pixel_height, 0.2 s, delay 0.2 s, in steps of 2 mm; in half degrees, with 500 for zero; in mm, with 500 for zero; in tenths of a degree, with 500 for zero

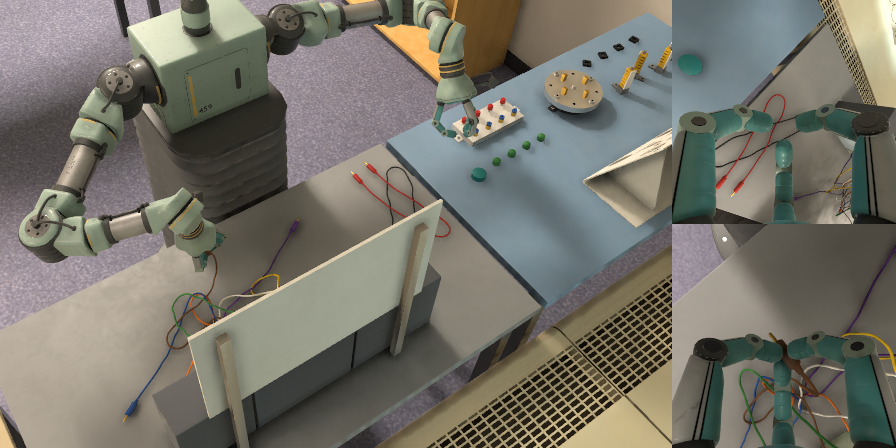R -256 1366 961, 9 96 25, 86 6 -51, 8, tips 0 -11 131, 12 6 132, -12 5 132. L 351 1229 1226, 24 83 -50, 37 -56 -74, 26, tips 0 21 133, 18 -10 133, -18 -11 133. Base. Camera 2317, 3 79 61, 100 -3 0

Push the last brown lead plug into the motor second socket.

R201261480482466490492t500499501i486497489m514499491 L462134544500500500501t500500499i500500500m500500500 B500500500
